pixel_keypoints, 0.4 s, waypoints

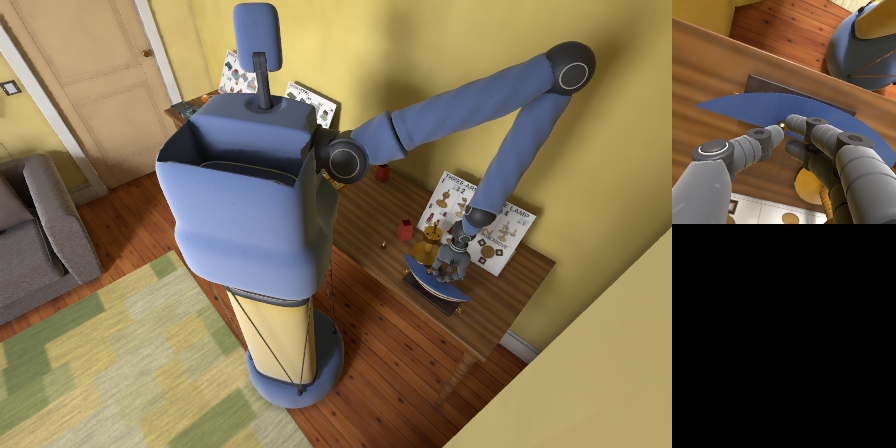R 419 199 1349, -1 67 74, -87 -37 32, 1, tips 0 -12 176, 15 11 178, -15 12 178. Base. Camera 2082, 0 -68 -74

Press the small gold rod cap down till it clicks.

R615549503608578504606576501t500511497i500491498m500491498 B500500500
